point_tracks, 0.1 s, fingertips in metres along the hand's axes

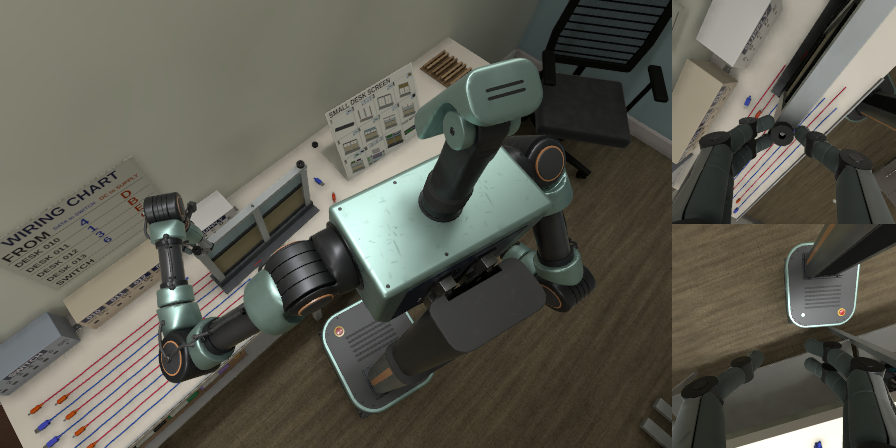R 351 88 1276, -1 49 87, -89 40 -24, 45, tips 0 -31 145, 12 30 146, -12 30 146. L -387 68 1054, -3 43 90, 98 20 -7, 22, tips 0 20 146, 12 -18 147, -12 -20 147. Base. Camera 1271, 0 -44 -90
0: (448.8, 232.2, 1.172)
1: (446.9, 245.1, 1.284)
2: (431.2, 253.1, 1.269)
3 thumb: (0.000, -0.031, 0.145)
4 index: (0.012, 0.030, 0.146)
5 middle: (-0.012, 0.030, 0.146)
10: (181.5, 229.7, 0.946)
11: (203.3, 249.1, 1.053)
12: (188.9, 246.0, 1.056)
13 thumb: (0.000, 0.020, 0.146)
14 index: (0.012, -0.018, 0.147)
15 middle: (-0.012, -0.020, 0.147)
base: (0.000, 0.000, 0.000)

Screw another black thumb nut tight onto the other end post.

0: (448.8, 232.3, 1.172)
1: (447.0, 245.2, 1.284)
2: (431.2, 253.1, 1.269)
3 thumb: (0.000, -0.032, 0.145)
4 index: (0.012, 0.031, 0.146)
5 middle: (-0.012, 0.031, 0.146)
10: (181.5, 229.7, 0.946)
11: (200.0, 248.4, 1.054)
12: (192.3, 246.8, 1.055)
13 thumb: (0.000, 0.009, 0.142)
14 index: (0.012, -0.009, 0.144)
15 middle: (-0.012, -0.010, 0.144)
